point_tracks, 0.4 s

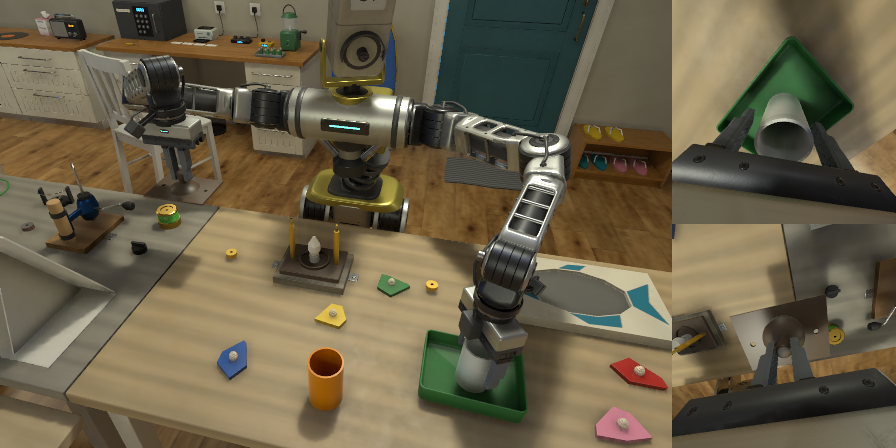R -329 -107 907, -1 81 58, -97 -14 17, 19. L 240 228 719, -1 81 58, 24 57 -79, 80. Base. Camera 659, 1 -81 -58
0: (168.5, 119.0, 0.837)
1: (188.9, 173.9, 0.903)
2: (172.3, 171.7, 0.910)
10: (493.1, 308.4, 0.649)
11: (492.6, 383.3, 0.679)
12: (462.7, 335.2, 0.758)
base: (0.000, 0.000, 0.000)

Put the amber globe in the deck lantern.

0: (168.6, 118.7, 0.837)
1: (184.9, 173.1, 0.904)
2: (176.2, 172.0, 0.908)
10: (499.7, 289.6, 0.626)
11: (497.8, 368.2, 0.656)
12: (465.3, 320.3, 0.734)
